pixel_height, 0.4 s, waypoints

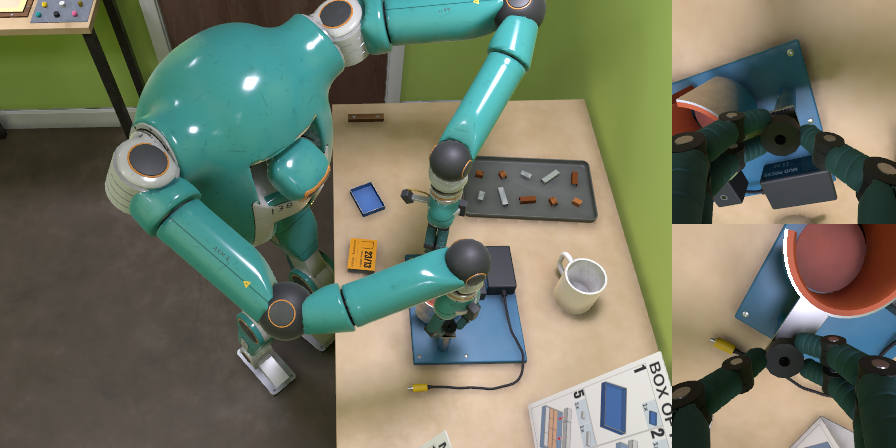R 192 1142 517, 0 100 -1, 80 0 60, 21, tips 0 -21 146, 12 16 147, -12 19 147. L 190 1146 705, 2 100 -8, 35 7 93, 20, tips 0 18 144, 12 -18 146, -12 -19 146. Base. Camera 1262, -1 84 55, 100 2 0

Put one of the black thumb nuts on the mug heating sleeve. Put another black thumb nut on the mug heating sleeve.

R448324121500497500512t500496499i500510499m500507499 L438239118500496501502t500502500i500498500m500498500 B500500500
